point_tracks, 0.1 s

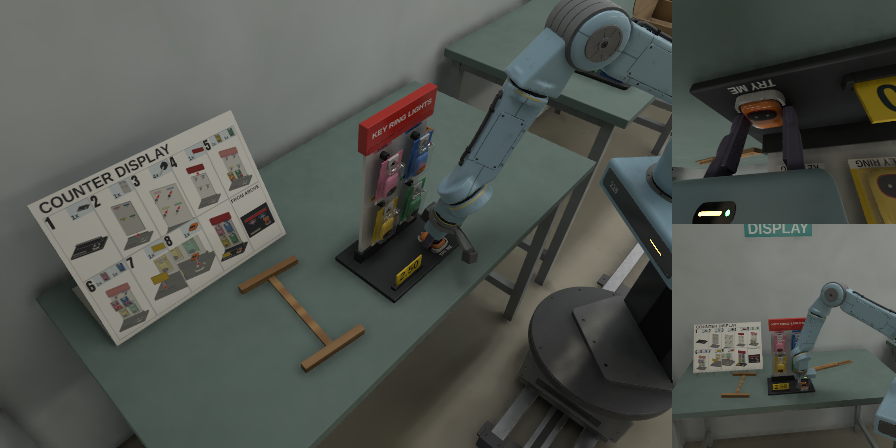R 204 38 1130, -20 53 82, -70 51 -50, 40. Base. Camera 850, 0 -71 -70
0: (448.9, 210.5, 1.031)
1: (436.1, 233.4, 1.145)
2: (419.2, 247.7, 1.115)
base: (0.000, 0.000, 0.000)

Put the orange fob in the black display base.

0: (448.4, 210.5, 1.030)
1: (436.7, 232.6, 1.146)
2: (417.7, 248.6, 1.112)
